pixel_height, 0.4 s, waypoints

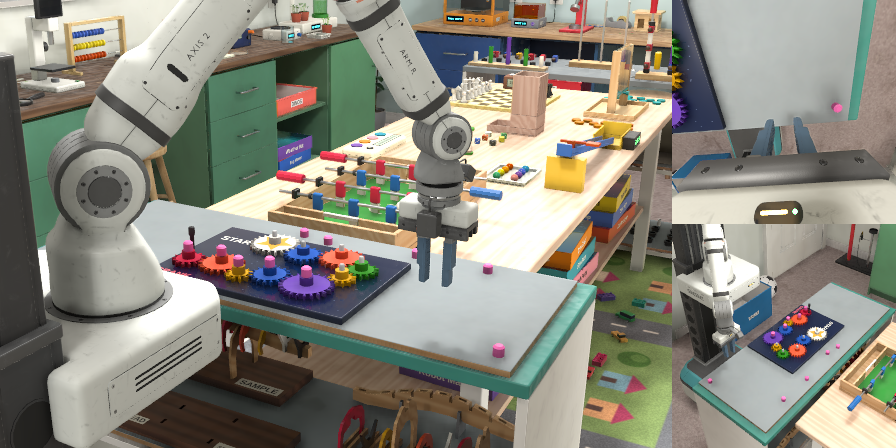R 153 523 1227, 0 100 1, 87 1 -49, 27. Base. Camera 637, 0 34 94, 100 0 0

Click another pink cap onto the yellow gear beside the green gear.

R490298100500500499500 B500500500
